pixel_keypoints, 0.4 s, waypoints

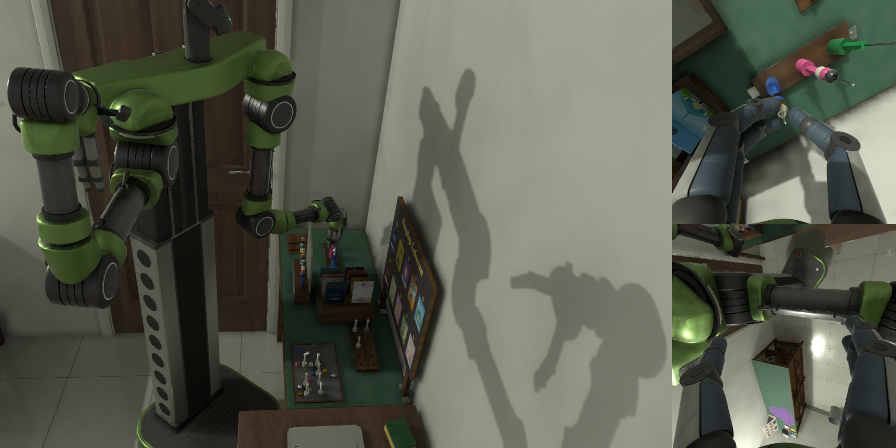R -438 -136 1008, -7 50 86, 4 87 -50, 126, tips 0 -75 146, 12 74 147, -12 74 147. L 4 67 2201, -2 73 68, 47 -60 65, 8, tips 0 14 146, 12 -12 147, -12 -9 146. Base. Camera 2165, 9 -82 -56

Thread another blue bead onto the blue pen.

R244324500 L500489499502517501498526497t500502499i500497500m500494500 B500500500
